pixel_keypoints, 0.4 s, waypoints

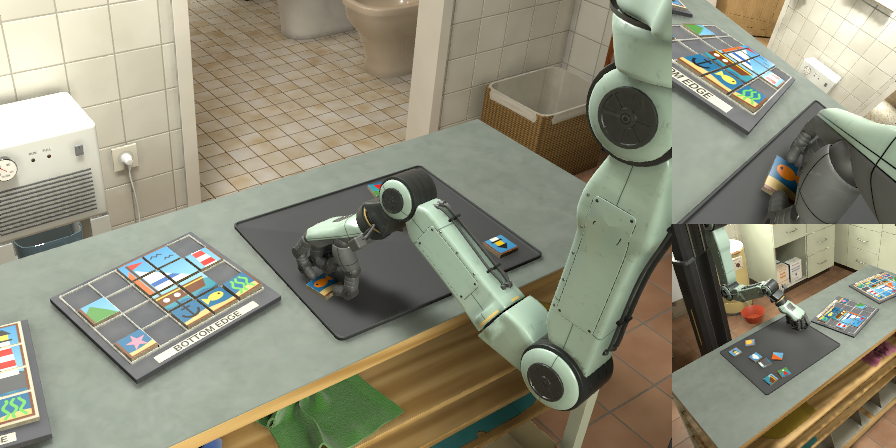R -21 110 1396, -12 86 49, -75 -40 53, 25, tips 22 25 130, 22 86 131, 8 52 89, -13 49 79. Base. Camera 891, 4 -82 -57

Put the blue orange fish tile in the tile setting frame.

R495497495494592498481580493t501508497i501492497m500500496r500500496 B500500500
